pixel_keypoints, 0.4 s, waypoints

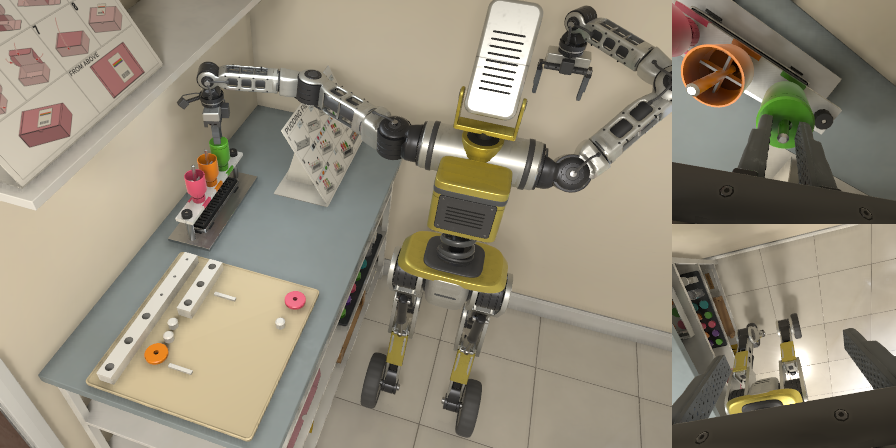R 623 -373 1595, -2 72 70, 95 23 -20, 110. L -360 -265 1725, -2 71 70, -4 -70 71, 24. Base. Camera 1250, 2 -72 -70

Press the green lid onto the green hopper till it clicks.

R731243500 L378328508 B500500500
